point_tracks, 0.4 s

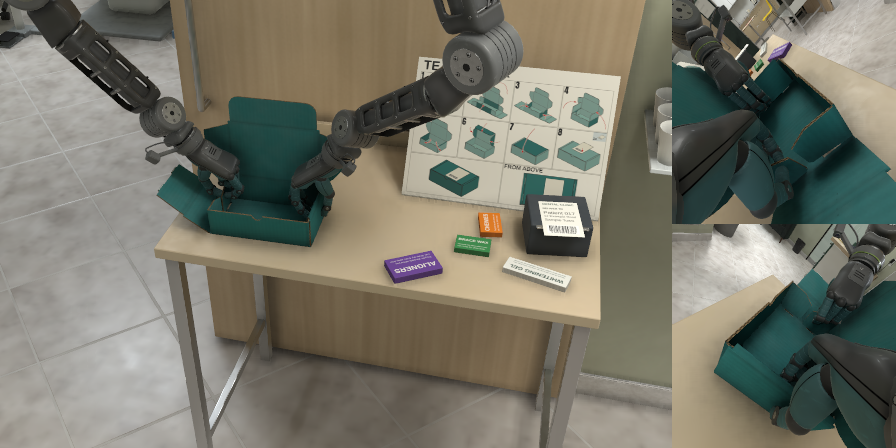R -44 -27 1696, 11 77 63, -97 -4 22, 20, tips 15 29 123, 21 64 124, 4 65 124, -12 64 122. L -239 -57 1738, 6 69 72, -97 -12 20, 0, tips 17 -41 106, 19 -56 107, 7 -45 63, -10 -43 55. Base. Camera 1807, -1 -81 -59
0: (306.1, 163.3, 1.620)
1: (323.2, 210.3, 1.691)
2: (304.6, 209.6, 1.700)
3: (0.015, 0.029, 0.123)
4: (0.021, 0.064, 0.124)
5: (0.004, 0.065, 0.124)
6: (-0.012, 0.064, 0.122)
10: (214.4, 154.7, 1.651)
11: (219.5, 196.0, 1.740)
12: (228.3, 197.1, 1.736)
13: (0.017, -0.041, 0.106)
14: (0.019, -0.056, 0.107)
15: (0.007, -0.045, 0.063)
16: (-0.010, -0.043, 0.055)
base: (0.000, 0.000, 0.000)

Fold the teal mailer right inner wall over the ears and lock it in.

0: (308.4, 167.0, 1.622)
1: (320.2, 213.7, 1.695)
2: (310.5, 213.3, 1.699)
3: (0.017, 0.050, 0.117)
4: (0.020, 0.053, 0.122)
5: (0.004, 0.060, 0.123)
6: (-0.012, 0.062, 0.122)
10: (213.5, 158.0, 1.652)
11: (218.2, 199.2, 1.740)
12: (227.0, 200.4, 1.737)
13: (0.021, -0.058, 0.096)
14: (0.023, -0.040, 0.097)
